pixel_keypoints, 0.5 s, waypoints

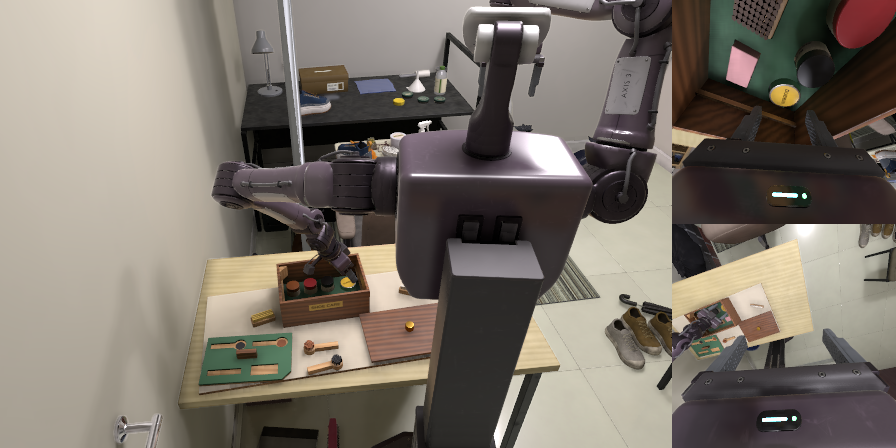R 419 -328 1123, 4 80 59, 99 3 -10, 110. L 34 155 1452, 38 57 73, -56 -48 67, 63. Base. Camera 1878, -3 -80 -60

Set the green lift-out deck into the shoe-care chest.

R678225500641300500695300500 L489528459494553458508565473
